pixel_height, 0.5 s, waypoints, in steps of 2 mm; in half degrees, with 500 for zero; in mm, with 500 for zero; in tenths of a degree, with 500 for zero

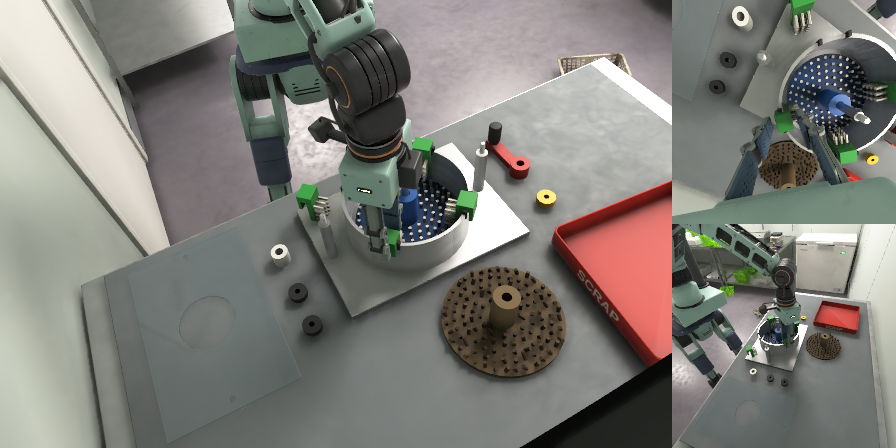R -18 615 435, 0 100 0, 35 0 94, 42. Base. Camera 1578, -12 80 59, 99 14 0

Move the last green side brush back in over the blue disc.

R379214501500508500500 B500500500
